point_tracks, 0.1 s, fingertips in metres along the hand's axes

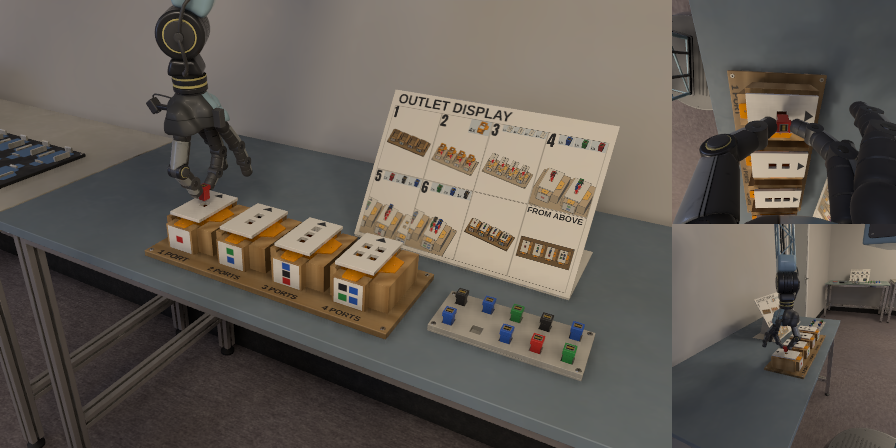R -251 -79 1141, 1 87 49, 49 -43 76, 15, tips 0 -21 175, 30 94 176, 0 17 177, -30 95 176. Camera 577, 1 -89 -46
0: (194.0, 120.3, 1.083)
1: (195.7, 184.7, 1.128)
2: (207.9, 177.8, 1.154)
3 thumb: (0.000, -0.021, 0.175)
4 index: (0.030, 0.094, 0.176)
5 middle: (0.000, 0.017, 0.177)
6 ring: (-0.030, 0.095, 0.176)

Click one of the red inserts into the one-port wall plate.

0: (194.4, 126.2, 1.087)
1: (198.7, 188.6, 1.138)
2: (205.8, 184.4, 1.154)
3 thumb: (0.000, -0.012, 0.172)
4 index: (0.030, 0.095, 0.176)
5 middle: (0.000, 0.003, 0.172)
